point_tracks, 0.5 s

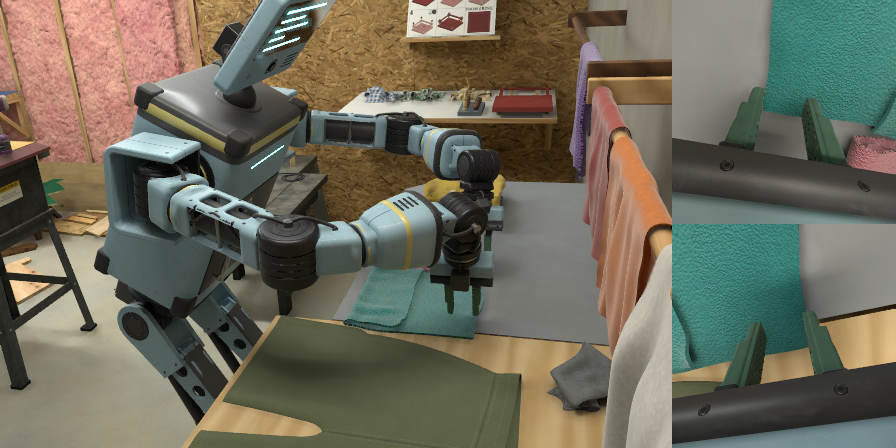R 242 157 1227, 13 81 56, 96 4 -28, 35. L 303 81 1408, 0 99 16, -96 -5 29, 36. Base. Camera 1512, -7 -92 -38
0: (460.8, 256.2, 1.159)
1: (447.5, 304.8, 1.235)
2: (477.1, 307.0, 1.219)
10: (475.9, 205.7, 1.388)
11: (461.1, 259.5, 1.416)
12: (487.2, 261.1, 1.400)
base: (0.000, 0.000, 0.000)

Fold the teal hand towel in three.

0: (465.2, 260.7, 1.160)
1: (451.7, 308.9, 1.236)
2: (481.3, 311.2, 1.220)
10: (479.2, 209.4, 1.388)
11: (464.5, 263.1, 1.416)
12: (490.6, 264.7, 1.400)
